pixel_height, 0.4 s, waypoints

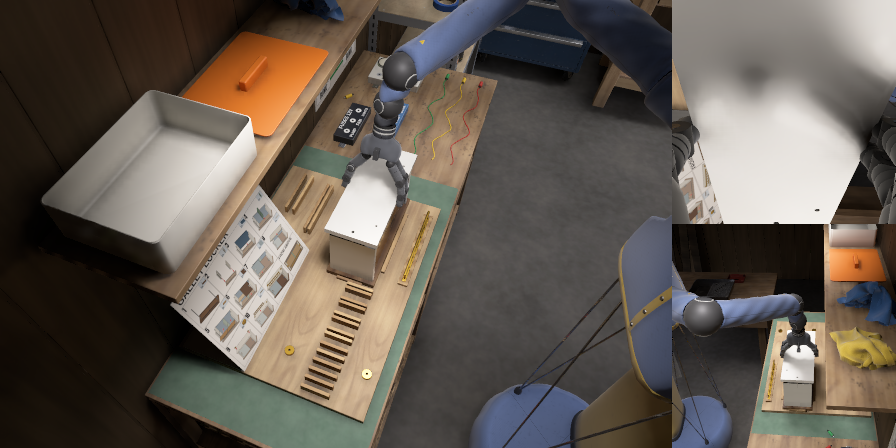R 100 1095 965, -10 96 -25, 92 0 -38, 144, tips 0 -85 177, 15 82 178, -15 82 179. Base. Camera 1332, -1 79 61, 100 1 0

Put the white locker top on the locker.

R373190229500499500485t500532506i500474504m500475504 B500500501
